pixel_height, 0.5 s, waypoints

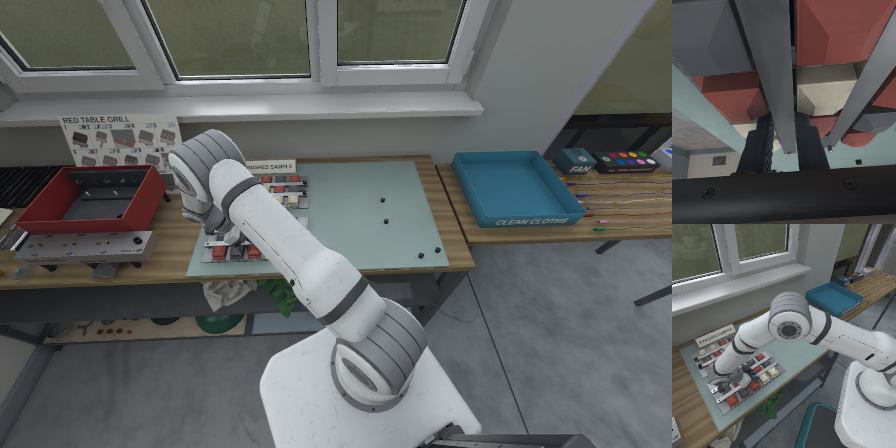R -248 749 516, 65 76 3, -5 0 100, 18. Base. Head -27 52. Camera 793, 0 79 62, 100 0 0

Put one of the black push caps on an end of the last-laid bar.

R261238048500500501515 B500500500
